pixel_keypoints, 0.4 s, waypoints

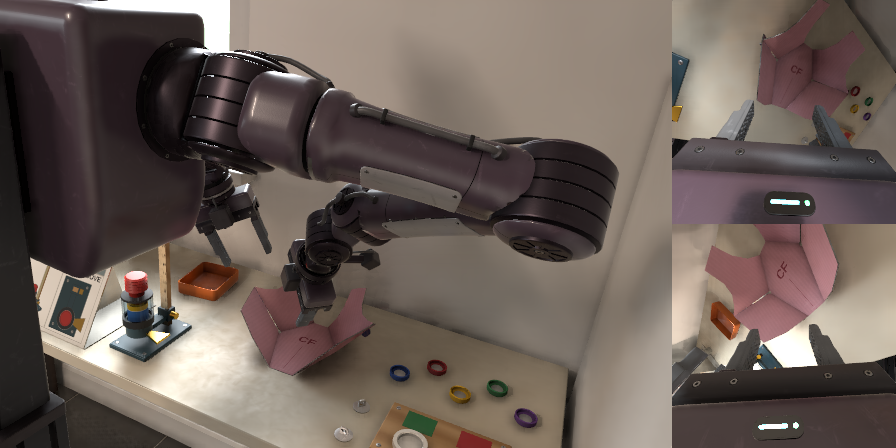R -65 136 922, -27 56 78, 26 82 -51, 60. L -168 54 993, 33 85 42, 94 -30 -13, 72. Base. Camera 641, 9 -92 -38

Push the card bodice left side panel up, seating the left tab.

R482558493457580492469641493 L383454498433526498388548498 B500500500
